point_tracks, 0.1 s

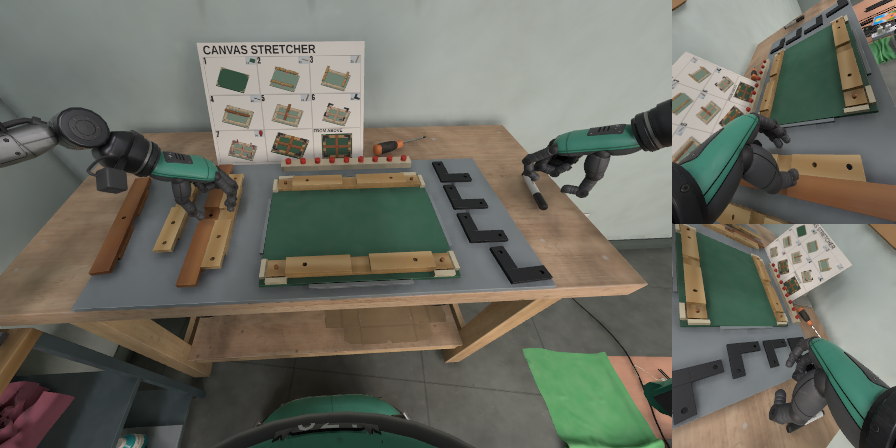R 407 -71 493, 0 65 76, -74 -51 43, 23, tips 16 20 106, 17 73 108, 6 43 74, -10 41 66, -21 39 60. L -245 -30 515, 1 66 75, -84 41 -35, 41, tips 15 -19 124, 24 -75 126, 6 -75 125, -10 -41 66, -21 -39 60. Base. Head -3 46. Camera 463, 0 -64 -77
0: (593.7, 128.3, 0.402)
1: (558.0, 191.2, 0.484)
2: (533.5, 181.2, 0.502)
3: (0.016, 0.020, 0.106)
4: (0.017, 0.073, 0.108)
5: (0.006, 0.043, 0.074)
6: (-0.010, 0.041, 0.066)
7: (-0.021, 0.039, 0.060)
10: (186.9, 157.2, 0.424)
11: (197.9, 214.0, 0.504)
12: (228.5, 202.1, 0.525)
13: (0.015, -0.019, 0.124)
14: (0.024, -0.075, 0.126)
15: (0.006, -0.075, 0.125)
16: (-0.010, -0.041, 0.066)
17: (-0.021, -0.039, 0.060)
base: (0.000, 0.000, 0.000)
head: (-0.055, 0.796)

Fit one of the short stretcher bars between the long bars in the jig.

0: (593.6, 128.3, 0.402)
1: (558.0, 191.2, 0.484)
2: (533.5, 181.2, 0.503)
10: (159.5, 150.1, 0.438)
11: (173.5, 203.8, 0.522)
12: (205.1, 197.3, 0.535)
15: (0.006, -0.076, 0.125)
head: (-0.053, 0.794)
